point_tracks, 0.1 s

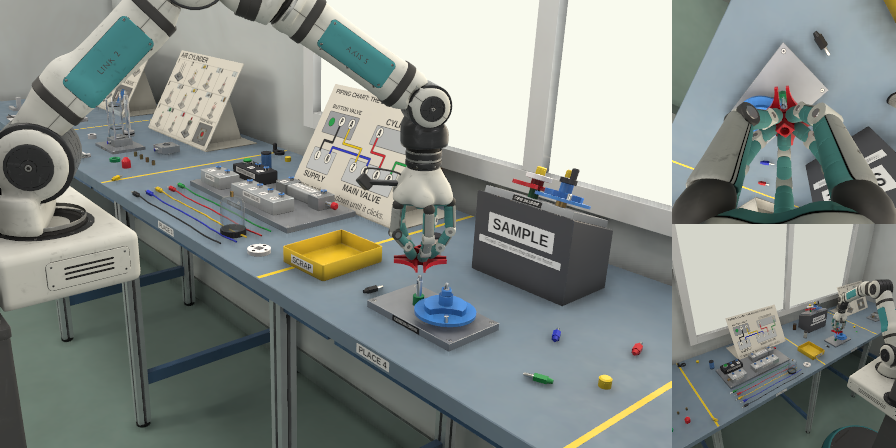R 144 44 1272, 1 94 35, 90 -16 41, 18, tips 0 -16 146, 17 -6 146, 11 14 146, -10 14 146, -15 -5 147. Base. Camera 590, 1 -94 -34
0: (421.7, 181.9, 1.230)
1: (409.7, 250.8, 1.264)
2: (428.7, 246.9, 1.280)
3: (0.000, -0.016, 0.146)
4: (0.017, -0.006, 0.146)
5: (0.011, 0.014, 0.146)
6: (-0.010, 0.014, 0.146)
7: (-0.015, -0.005, 0.147)
base: (0.000, 0.000, 0.000)

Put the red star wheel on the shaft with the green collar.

0: (423.0, 192.2, 1.236)
1: (413.8, 259.8, 1.272)
2: (425.4, 257.6, 1.282)
3: (0.001, -0.003, 0.139)
4: (0.001, -0.002, 0.138)
5: (-0.001, 0.000, 0.135)
6: (0.002, 0.001, 0.136)
7: (-0.001, 0.000, 0.139)
